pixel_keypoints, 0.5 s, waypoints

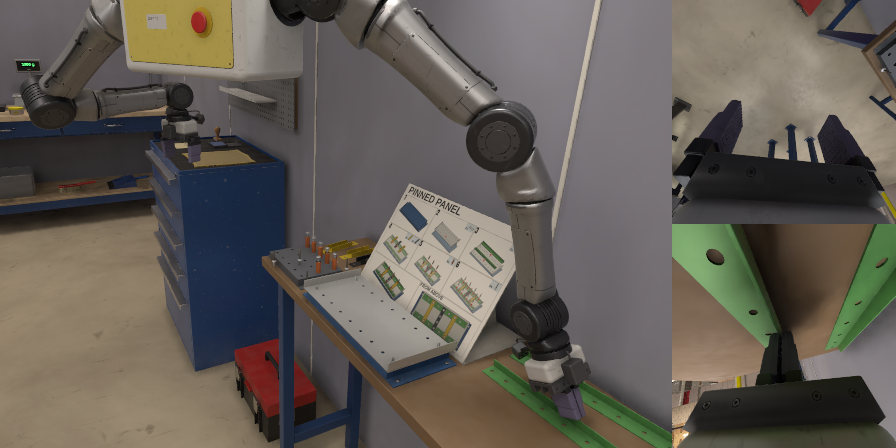R 413 326 862, 32 95 -2, 86 -28 42, 2. L -456 -203 1448, -3 94 35, 85 21 -48, 94. Base. Camera 625, 3 -94 -35

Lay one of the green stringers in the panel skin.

R712668494731768495737761493 L343335500 B500500500
